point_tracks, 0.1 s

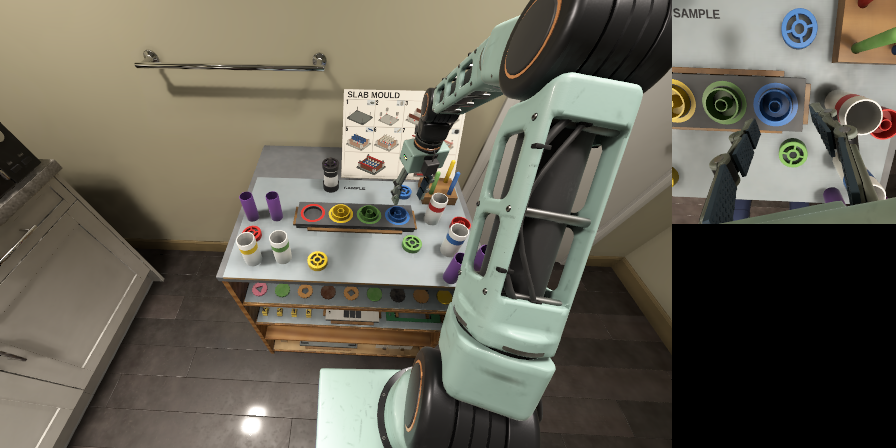R 212 -85 791, -2 57 82, 97 -20 16, 68. Base. Camera 686, 0 -64 -77
0: (419.0, 163.0, 0.692)
1: (393.7, 196.7, 0.784)
2: (421.6, 191.3, 0.798)
base: (0.000, 0.000, 0.000)

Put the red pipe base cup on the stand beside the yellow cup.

0: (437.8, 153.5, 0.666)
1: (409.0, 190.5, 0.755)
2: (438.6, 184.6, 0.771)
